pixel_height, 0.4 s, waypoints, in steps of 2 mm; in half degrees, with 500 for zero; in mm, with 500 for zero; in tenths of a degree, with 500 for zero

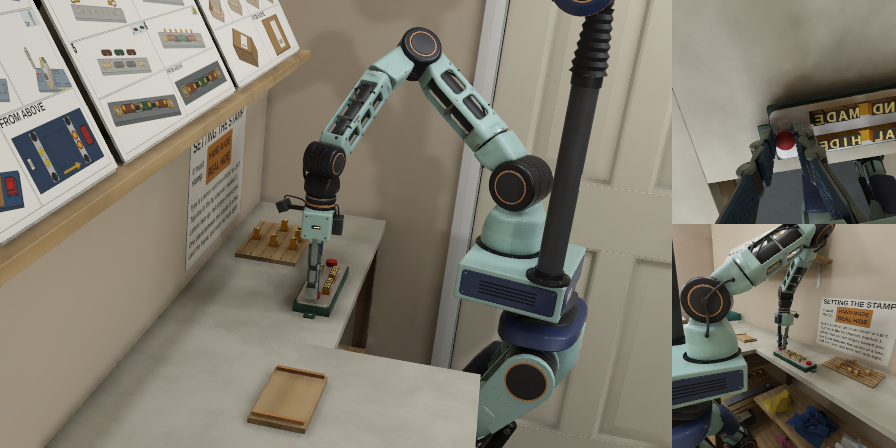R 28 789 1746, 0 100 0, 11 0 99, 24. Base. Camera 1665, 3 35 94, 100 -10 0

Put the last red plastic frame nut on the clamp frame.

R311287436500524499476 B500500500
